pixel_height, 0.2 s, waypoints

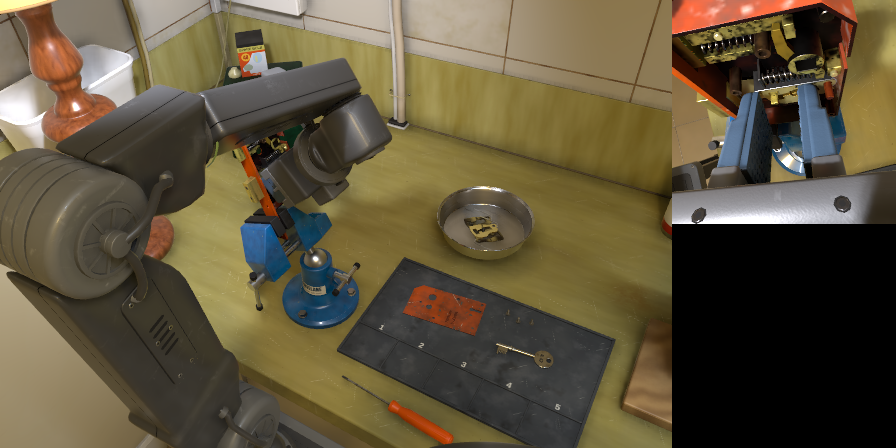R -100 477 594, -53 70 48, 65 -4 76, 21. Camera 700, -5 68 73, 100 7 0

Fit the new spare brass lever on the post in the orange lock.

R283180221500500500500
